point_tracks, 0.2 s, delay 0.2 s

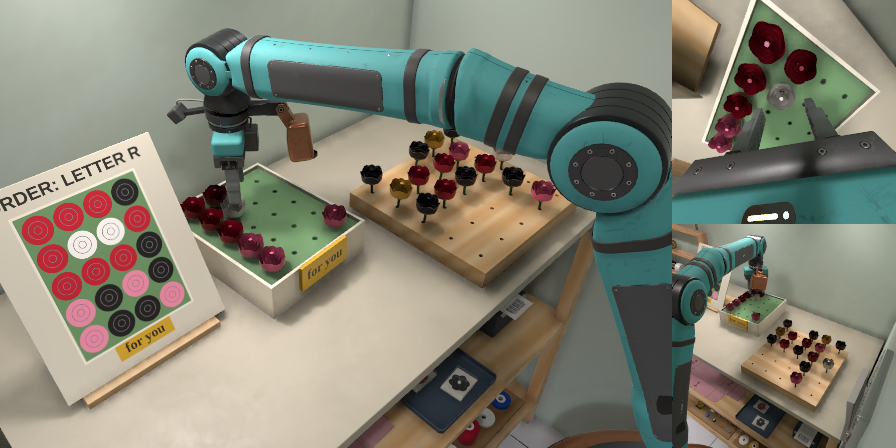R -173 -66 1021, -1 78 63, -6 -63 78, 55. Camera 1515, 1 -78 -63
0: (227.9, 123.5, 0.945)
1: (233.8, 197.8, 0.991)
2: (236.7, 172.7, 1.050)

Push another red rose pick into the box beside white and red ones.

0: (284.8, 102.7, 0.956)
1: (288.1, 177.2, 1.001)
2: (288.4, 153.5, 1.060)
